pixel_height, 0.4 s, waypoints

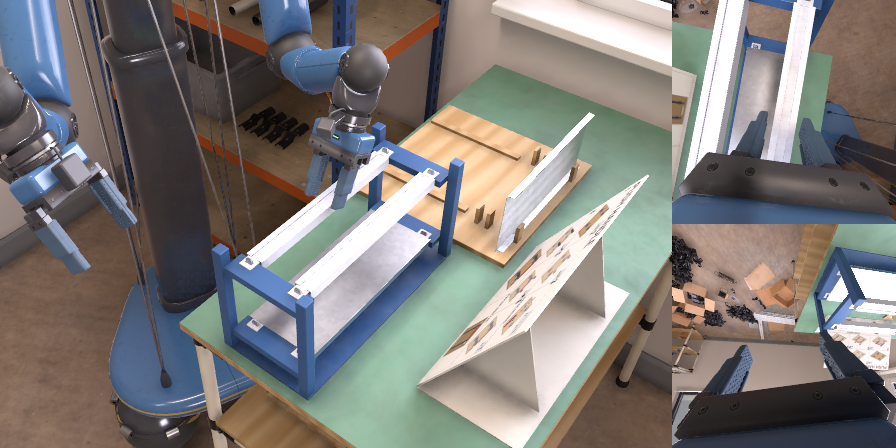R -300 705 721, 51 80 -30, 37 11 92, 94. L -11 854 986, -27 90 -35, -78 1 62, 46. Camera 1070, 1 68 73, 100 -1 0

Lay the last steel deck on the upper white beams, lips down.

R101239365500500500500 L371167252494495485500
